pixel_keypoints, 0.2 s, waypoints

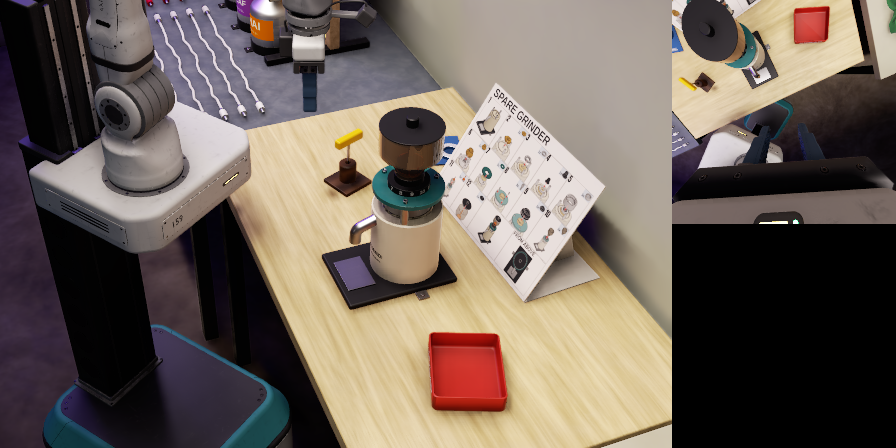R -41 -203 1542, 0 77 64, 1 64 -77, 39. Base. Camera 1343, 0 -76 -64

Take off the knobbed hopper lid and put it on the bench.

R500196521498281520501311521
